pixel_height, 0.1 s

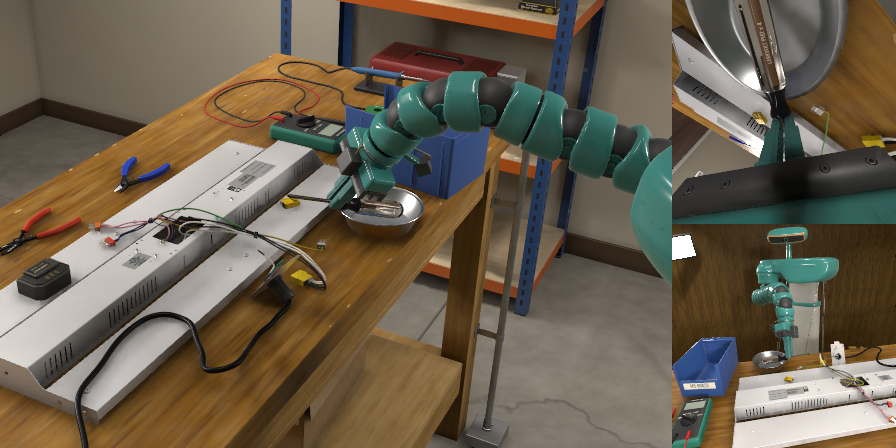R 25 736 1393, -48 83 29, 27 45 -85, 5. Camera 808, 2 49 87, 100 -3 0

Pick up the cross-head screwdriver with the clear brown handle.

R335201066499500499517
